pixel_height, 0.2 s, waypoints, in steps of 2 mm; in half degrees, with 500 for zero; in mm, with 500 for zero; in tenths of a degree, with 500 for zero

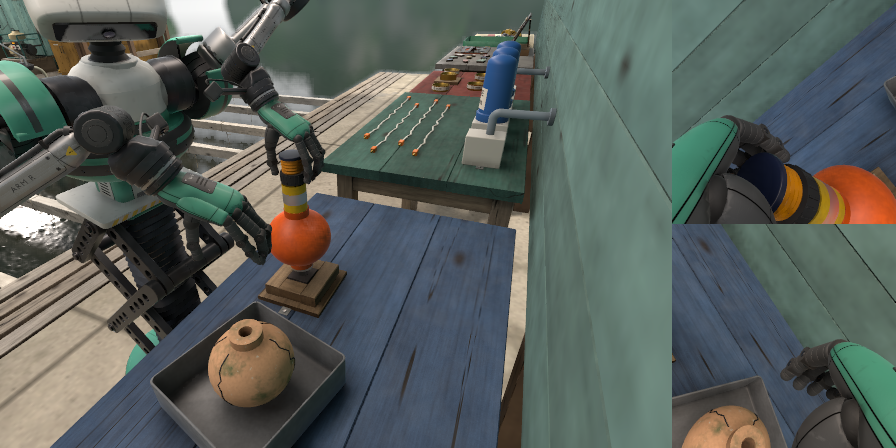R -168 325 456, 1 100 0, 100 -1 7, 80, tips 15 -1 124, 21 95 126, 3 94 126, -12 95 121, -27 94 107. L -99 311 700, 0 100 0, -89 0 46, 66, tips 15 -7 125, 21 -87 126, 4 -87 126, -13 -88 121, -27 -88 109. Base. Camera 1335, -2 53 85, 100 3 0

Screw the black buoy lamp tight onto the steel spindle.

R228250505500500500500t500500500i500500500m500500500r500499500l500502500 L291172512501441499501t500500500i500500500m500500500r500500500l500499500 B500500500
